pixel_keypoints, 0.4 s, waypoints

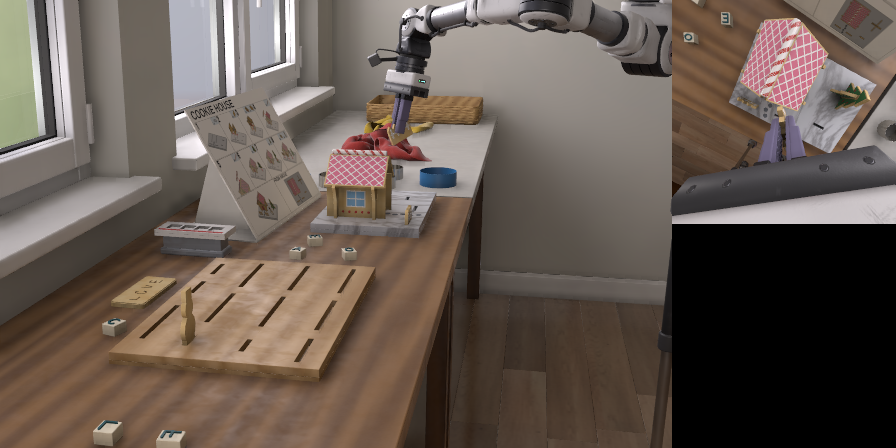R 136 -211 1966, -19 97 14, -47 -22 86, 7. Base. Camera 511, 0 -97 -26

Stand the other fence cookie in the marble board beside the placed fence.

R580283511575363503563362502 B500500500
